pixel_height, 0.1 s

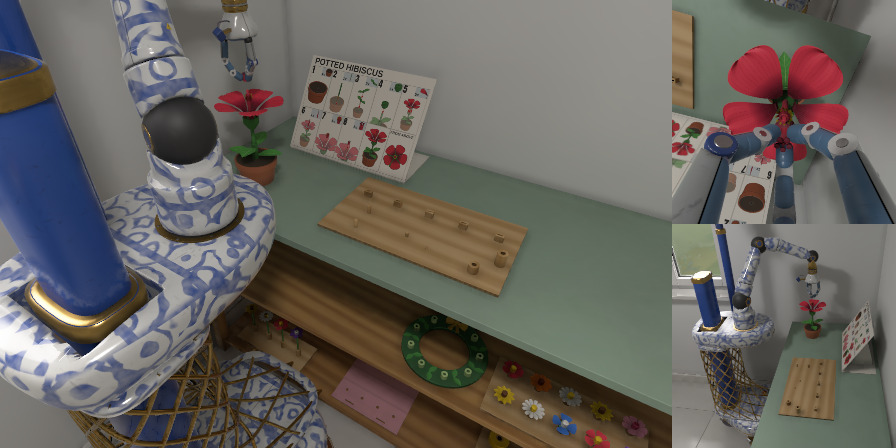R -230 362 1090, 3 100 -2, -68 3 73, 8, tips 0 -12 146, 10 6 146, -10 6 146. Camera 669, 0 61 79, 100 0 0

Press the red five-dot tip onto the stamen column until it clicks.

R245080291501499500492t500508496i491494495m510494495
